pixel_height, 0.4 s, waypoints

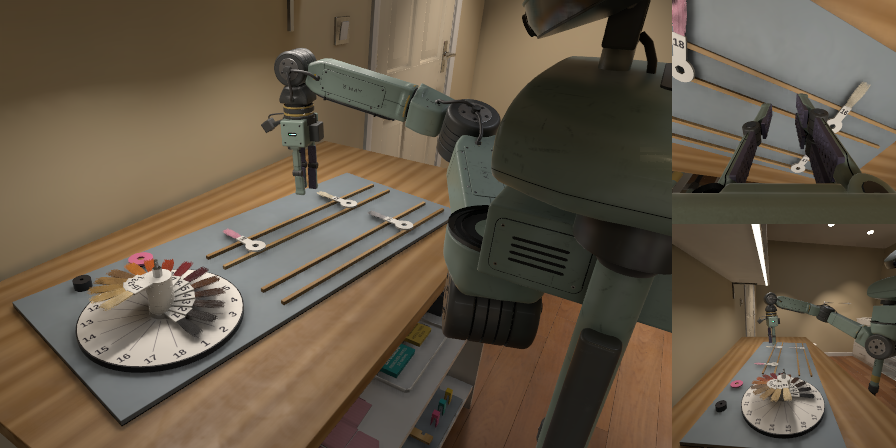R -57 418 1020, 7 100 -3, 32 1 95, 30. Base. Camera 518, 1 45 89, 100 -3 0

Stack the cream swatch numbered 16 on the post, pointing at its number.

R331177069501545499500 B500500500
